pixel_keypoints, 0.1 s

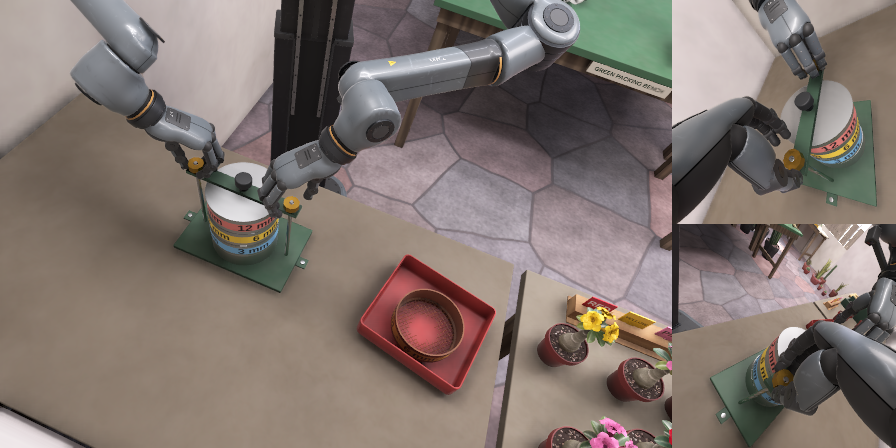R -261 -117 821, -15 56 82, 99 2 17, 19, tips 13 27 123, 25 60 124, 6 65 125, -13 56 121. L -80 -50 784, -15 56 82, 94 -16 29, 46, tips 17 -16 124, 26 -78 125, 6 -78 125, -15 -78 121. Base. Camera 1639, 14 -56 -82

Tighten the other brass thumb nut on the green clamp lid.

R355332501355405503368408497t510530490i499484494m500486495r500501500 L460387499471453498439459500t500500500i500499500m500500500r500500500 B500500500
